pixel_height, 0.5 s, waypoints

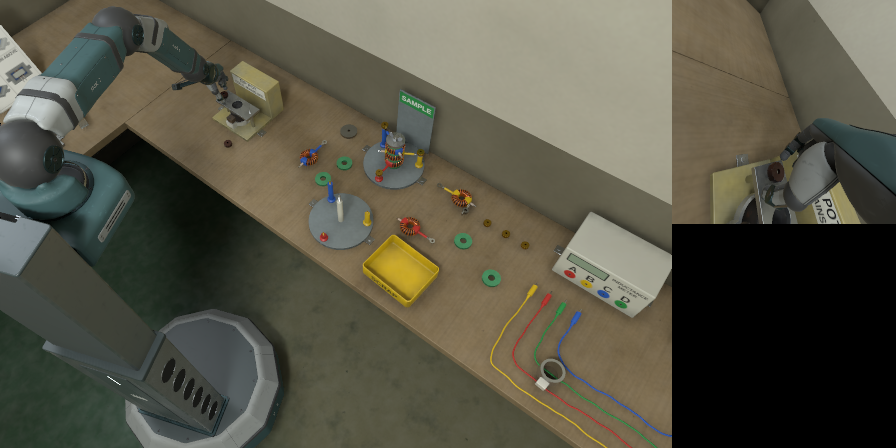R -410 1189 1224, 17 99 0, 1 0 100, 26, tips 16 18 124, 15 75 125, 6 43 74. Base. Camera 1279, -4 85 52, 100 5 0

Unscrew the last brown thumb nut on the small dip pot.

R222093090501518513499t500499500i500501500m500500499 B500500500
